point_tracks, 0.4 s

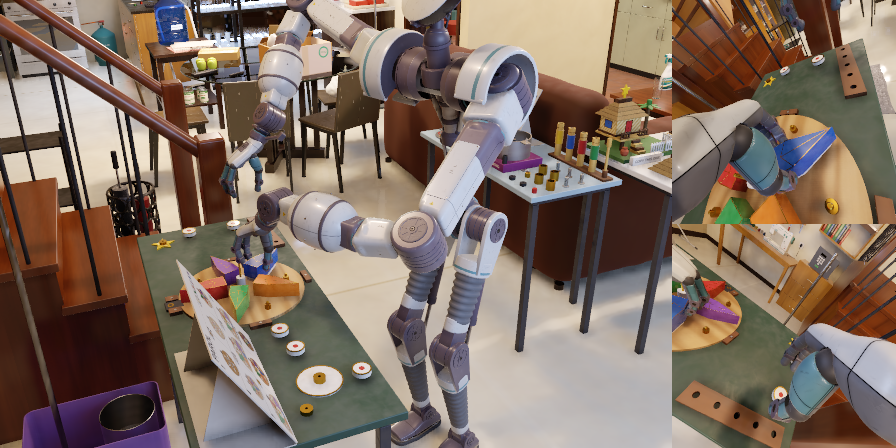R -304 -116 2234, 4 90 43, -89 23 -40, 66, tips 21 15 154, 30 101 155, 6 101 154. L -237 113 1990, 4 90 43, 83 21 -52, 47, tips 22 -23 153, 30 -90 155, 6 -90 154. Camera 1819, -3 -90 -43
0: (240.5, 154.3, 2.182)
1: (256.1, 185.7, 2.251)
2: (231.8, 191.0, 2.217)
3: (0.021, 0.015, 0.154)
4: (0.030, 0.101, 0.155)
5: (0.006, 0.101, 0.154)
10: (251.6, 224.8, 1.938)
11: (264.1, 263.9, 1.972)
12: (246.7, 258.4, 2.007)
13: (0.022, -0.023, 0.153)
14: (0.030, -0.090, 0.155)
15: (0.006, -0.090, 0.154)

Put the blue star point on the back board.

0: (240.5, 154.4, 2.183)
1: (256.1, 185.7, 2.251)
2: (231.8, 191.0, 2.217)
3: (0.021, 0.014, 0.154)
10: (252.1, 225.3, 1.939)
11: (262.5, 263.8, 1.977)
12: (249.0, 259.5, 2.004)
13: (0.023, -0.035, 0.151)
14: (0.030, -0.083, 0.153)
15: (0.006, -0.086, 0.153)
